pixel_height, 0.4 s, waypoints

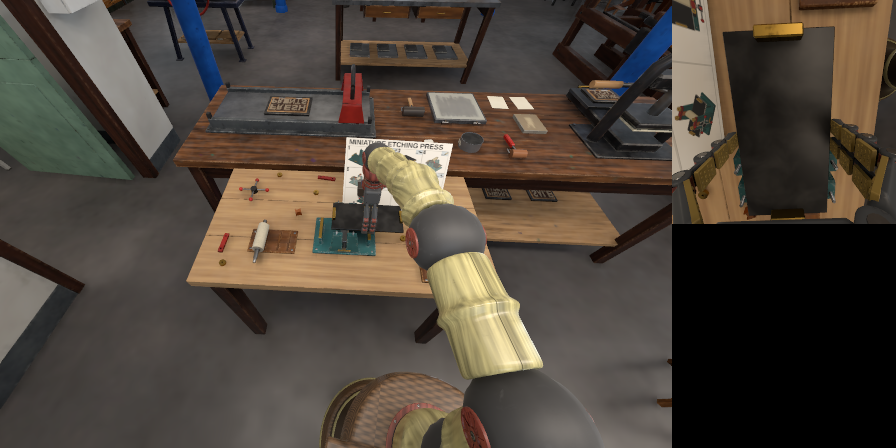R 118 763 598, -1 100 -1, -6 -1 -100, 123. Base. Head 13 53. Camera 898, 0 80 60, 100 0 0

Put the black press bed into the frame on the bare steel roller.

R366218127501500499491
